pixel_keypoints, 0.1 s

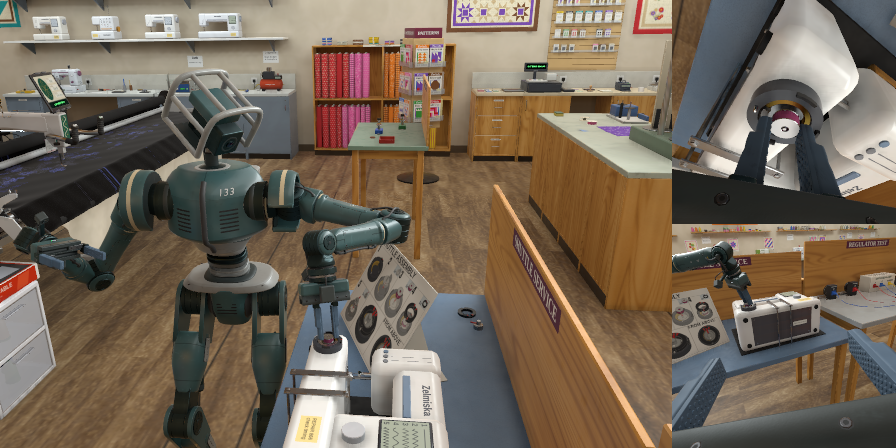R -641 90 1388, 87 22 -44, -48 13 -87, 110. L -18 251 1269, 10 100 0, 97 -9 23, 23. Base. Camera 894, -2 -94 -34

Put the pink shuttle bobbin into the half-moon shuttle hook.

L486586501495662499487664503
